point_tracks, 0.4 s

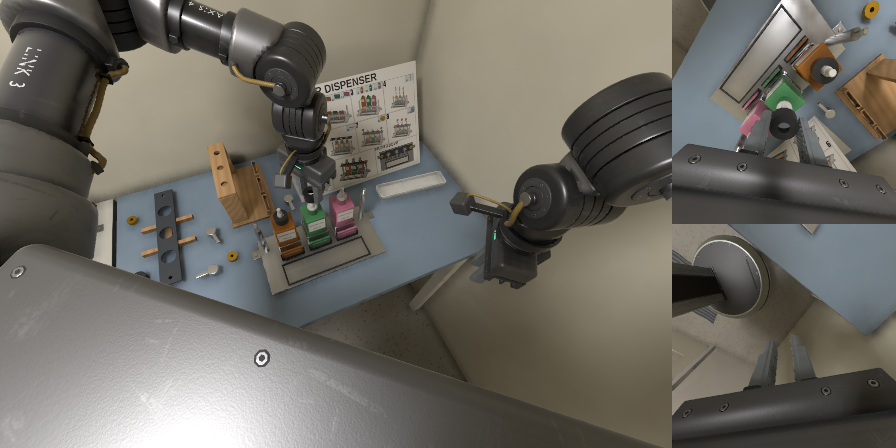R 247 78 471, 0 52 85, 33 -80 50, 20. L -57 -68 615, 0 52 85, -80 -51 31, 33. Base. Camera 677, 0 -53 -85
0: (518.0, 234.4, 0.369)
1: (477.3, 278.7, 0.461)
2: (478.9, 258.4, 0.481)
10: (304.6, 153.4, 0.513)
11: (300.9, 187.1, 0.623)
12: (319.0, 198.3, 0.607)
base: (0.000, 0.000, 0.000)

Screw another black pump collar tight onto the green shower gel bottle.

0: (518.0, 234.3, 0.369)
1: (477.3, 278.7, 0.462)
2: (478.9, 258.4, 0.481)
10: (305.3, 162.1, 0.533)
11: (306.9, 197.1, 0.638)
12: (313.6, 201.2, 0.632)
